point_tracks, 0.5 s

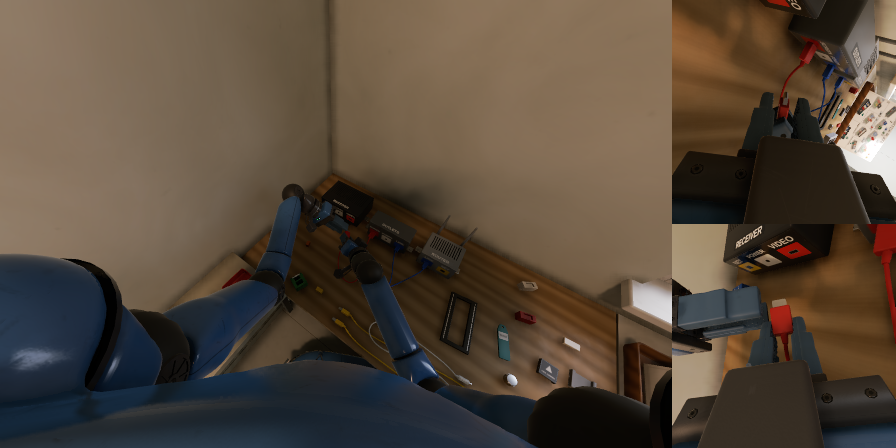R 38 55 840, -26 -38 89, 75 50 43, 19. L 23 14 848, 74 50 45, 64 -34 -69, 23. Base. Camera 789, 0 -59 -81
0: (356.1, 253.7, 0.733)
1: (341.4, 235.3, 0.832)
2: (349.0, 240.1, 0.849)
10: (316.5, 210.2, 0.794)
11: (345.0, 225.0, 0.833)
12: (337.5, 228.6, 0.862)
base: (0.000, 0.000, 0.000)

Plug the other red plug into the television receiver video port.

0: (349.2, 249.8, 0.742)
1: (341.9, 234.4, 0.852)
2: (346.1, 236.9, 0.857)
10: (293.1, 226.9, 0.708)
11: (320.1, 238.0, 0.791)
12: (311.1, 236.0, 0.816)
